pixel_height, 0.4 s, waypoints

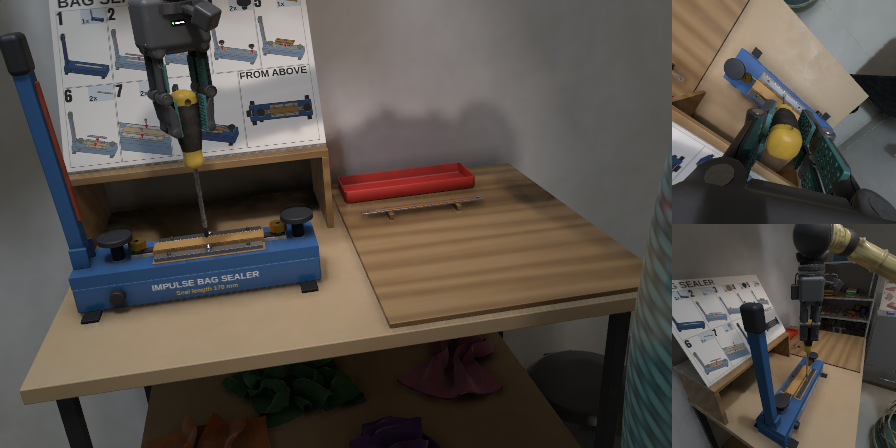R -205 180 791, 0 100 1, -83 0 -55, 31. Base. Camera 435, -3 40 92, 100 7 0

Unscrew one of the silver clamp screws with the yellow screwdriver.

R186116255500600500469 B500500500
